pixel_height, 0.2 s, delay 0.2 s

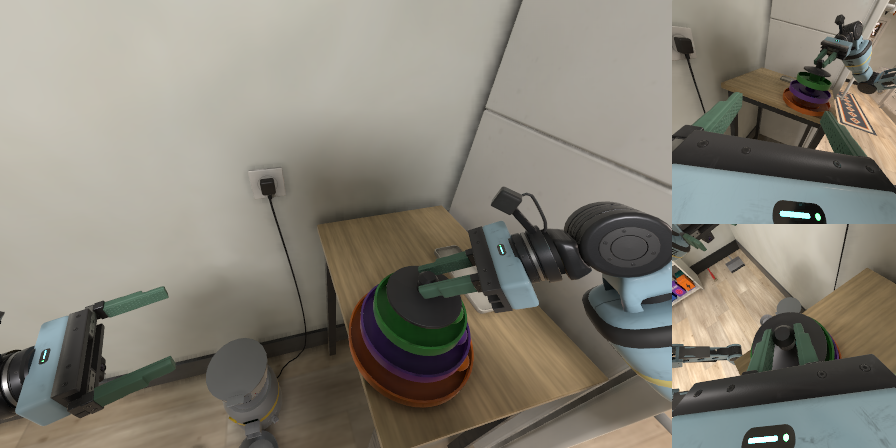R 140 317 247, -78 60 19, 22 -1 98, 28. L -243 337 183, 86 7 50, 50 1 -86, 110. Base. Camera 498, 0 64 77, 100 0 0

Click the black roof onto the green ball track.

R427279182500500500513 L159326161 B500500500
